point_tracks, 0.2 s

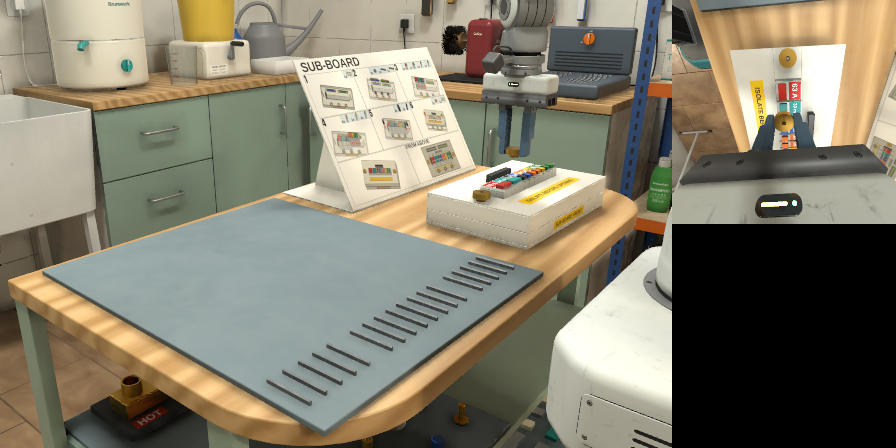R 299 -128 1060, 1 95 33, -76 -21 61, 26. Base. Camera 373, -1 -94 -34
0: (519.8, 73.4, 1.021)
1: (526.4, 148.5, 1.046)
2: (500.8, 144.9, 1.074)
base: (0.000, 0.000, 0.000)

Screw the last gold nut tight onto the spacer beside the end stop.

0: (533.8, 70.0, 1.058)
1: (533.4, 141.4, 1.093)
2: (522.0, 140.2, 1.104)
base: (0.000, 0.000, 0.001)
